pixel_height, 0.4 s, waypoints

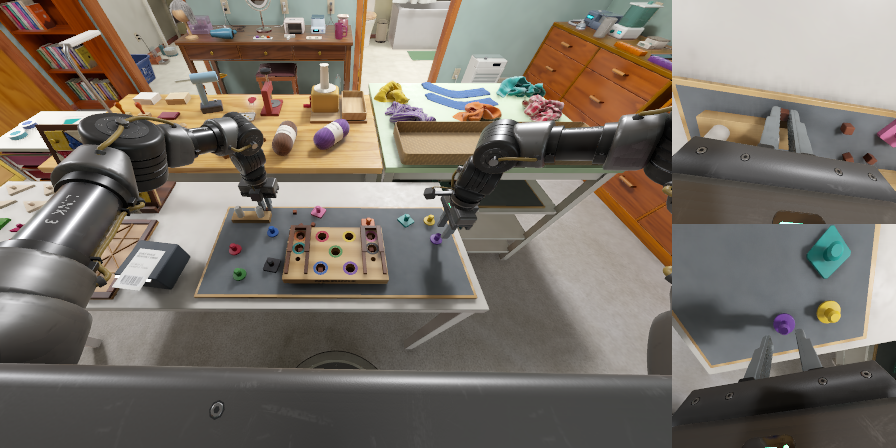R 324 547 392, 0 100 0, 1 0 100, 32. L -242 592 518, 0 100 0, 100 -1 -7, 12. Base. Head 1 53. Camera 625, 0 80 60, 100 0 0

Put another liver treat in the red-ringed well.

R443228078 L264195098500524501498 B500500500
